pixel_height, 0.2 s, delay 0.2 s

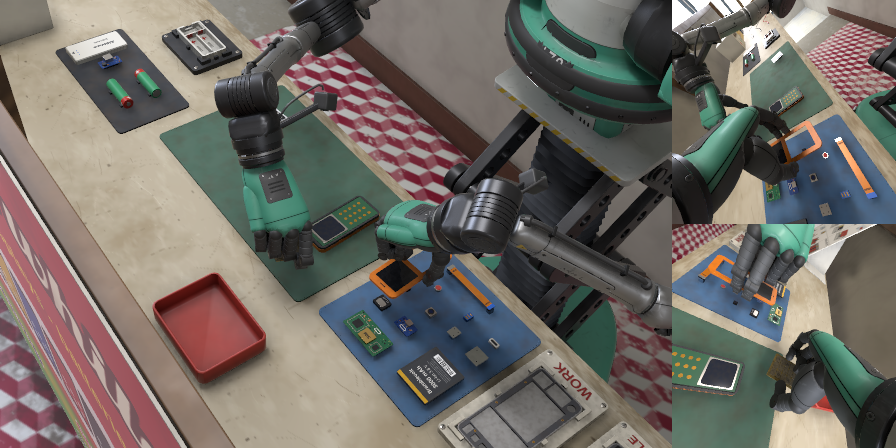R -24 843 696, 0 100 2, 42 2 -91, 21, tips 17 21 106, 17 72 107, 7 44 69, -10 41 61, -21 39 56. L 139 818 660, 0 100 1, 65 0 -76, 45, tips 15 -16 124, 24 -76 125, 6 -76 125, -10 -43 57, -21 -41 52. Base. Camera 886, 4 75 66, 100 -5 0

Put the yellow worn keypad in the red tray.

R236290042496525509498t500501499i500498499m500500501r500500500l500500500 L411261069500500500485t501493499i500504500m500504499r500500500l500500500 B500500500
